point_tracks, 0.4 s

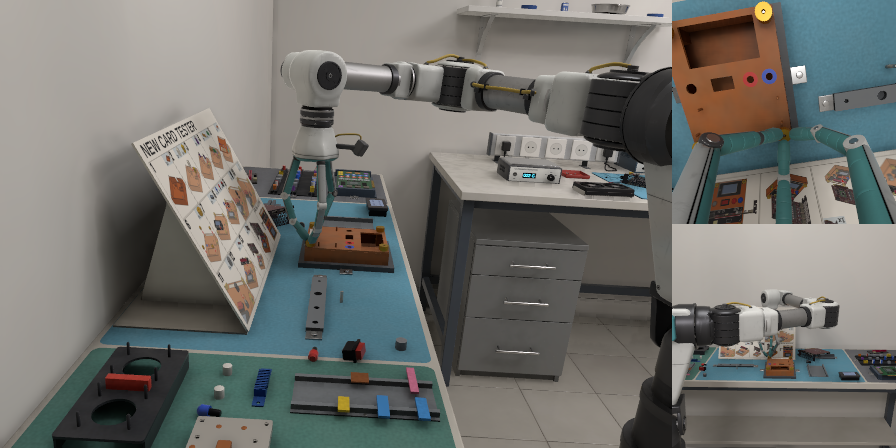R -46 19 1034, -6 95 30, -64 20 -74, 7, tips 0 -8 200, 9 9 201, -8 5 200. Base. Camera 398, 6 -95 -31
0: (313.4, 170.6, 0.997)
1: (315.3, 231.9, 1.044)
2: (305.4, 235.0, 1.023)
3: (0.000, -0.008, 0.200)
4: (0.009, 0.009, 0.201)
5: (-0.008, 0.005, 0.200)
base: (0.000, 0.000, 0.000)

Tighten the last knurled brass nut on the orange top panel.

0: (313.3, 170.8, 0.997)
1: (309.6, 231.4, 1.046)
2: (311.2, 235.9, 1.022)
3: (0.000, -0.009, 0.200)
4: (0.008, 0.005, 0.200)
5: (-0.009, 0.005, 0.200)
